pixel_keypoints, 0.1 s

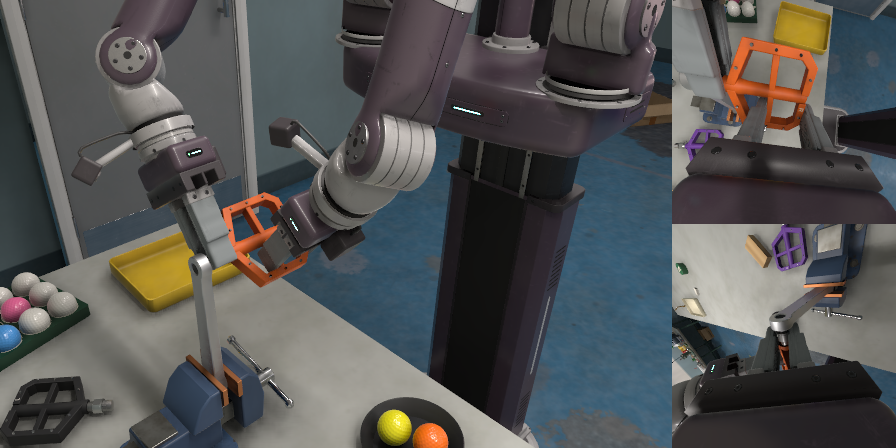R -132 35 644, 38 92 8, -60 18 78, 18. L -56 29 687, -46 42 78, 72 -35 61, 45. Base. Camera 614, 1 -86 -51

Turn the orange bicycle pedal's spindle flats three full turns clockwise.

R327410542382539515376549492 L498467499469523495432549504 B500500501
